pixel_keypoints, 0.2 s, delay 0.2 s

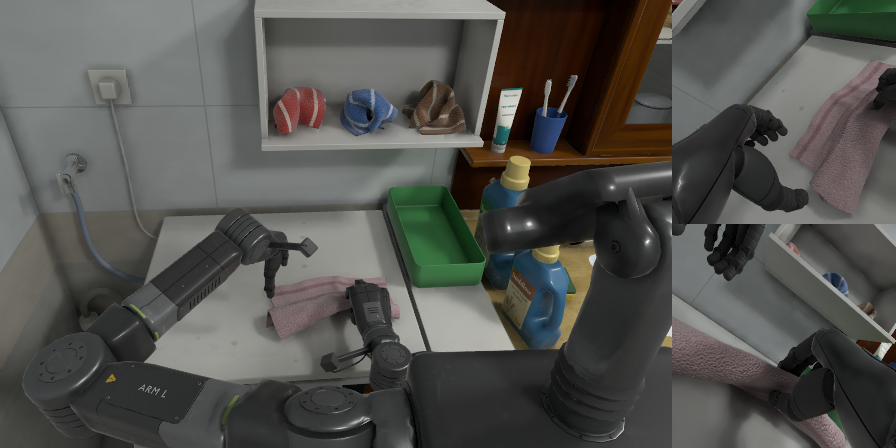R 36 162 1062, -17 8 98, -10 -99 7, 10, tips 15 31 125, 21 55 126, 4 55 126, -12 50 121, -28 51 110. L -119 102 1003, -1 76 65, -15 64 -75, 73, tips 15 -3 124, 21 -90 126, 4 -91 125, -12 -92 121, -27 -92 108. Base. Camera 786, 3 -82 -58

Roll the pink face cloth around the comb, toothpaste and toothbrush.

R529620500517626500515601500t500498500i500506501m500506500r499505501l498508500 L436508499435599502445552497t500501500m500500500r500499500l500499499 B500500500
